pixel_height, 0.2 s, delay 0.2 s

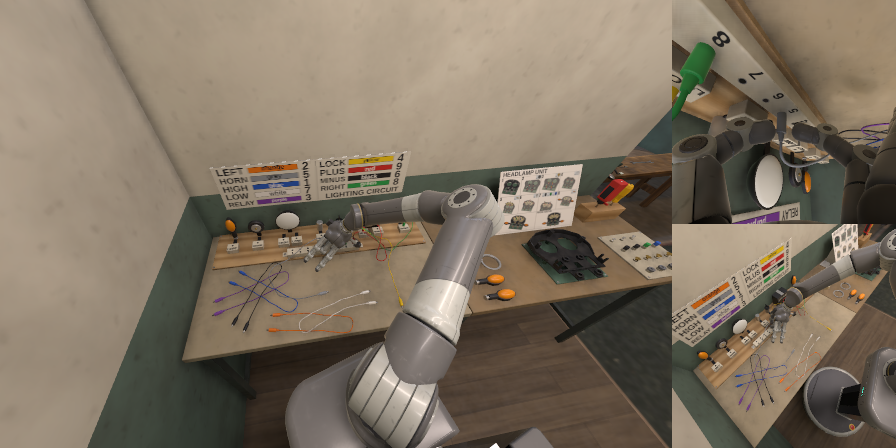R -52 834 704, -51 83 22, -41 -1 -91, 17, tips 0 -21 158, 30 123 159, 0 19 160, -30 122 160. Base. Camera 890, 0 71 70, 100 0 0

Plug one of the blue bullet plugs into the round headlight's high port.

R322239104487525510501t500500500i500501500m500501500r500503497 B500500500
